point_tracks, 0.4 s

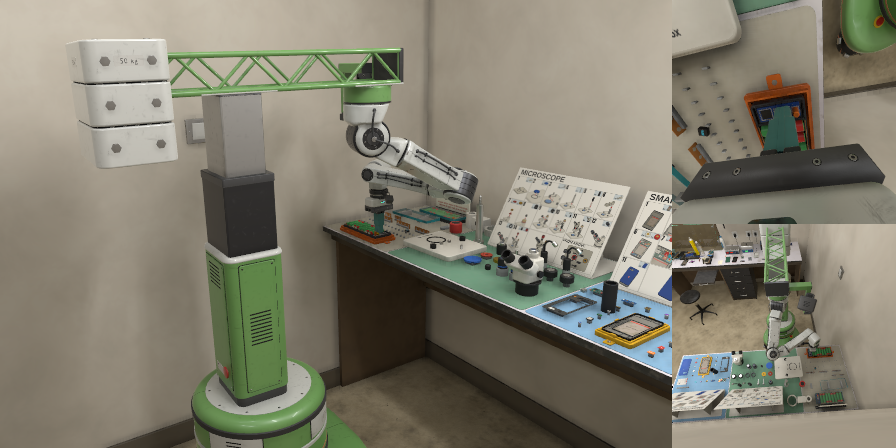R 160 18 2176, 3 96 27, -84 17 -51, 0. Base. Camera 671, -3 -96 -28
0: (377.8, 196.5, 2.143)
1: (380.2, 227.4, 2.181)
2: (375.9, 228.3, 2.170)
base: (0.000, 0.000, 0.000)

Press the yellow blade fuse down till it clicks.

0: (377.8, 199.2, 2.146)
1: (380.3, 230.0, 2.184)
2: (375.9, 231.0, 2.174)
